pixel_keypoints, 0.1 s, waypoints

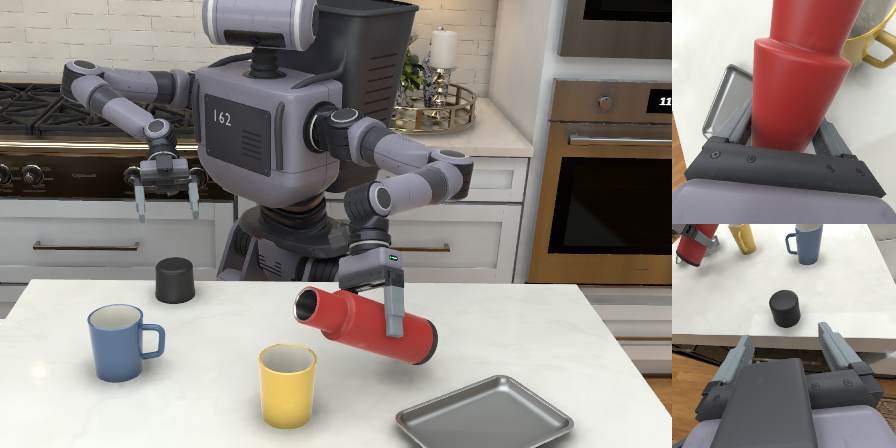R -333 -23 1599, 21 79 -58, -97 7 -25, 94. L 57 165 1226, 3 96 -29, -71 23 67, 76. Camera 722, 4 -92 -38

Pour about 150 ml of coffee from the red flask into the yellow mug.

R328411501362477502304482502 L533545499515664497558653502
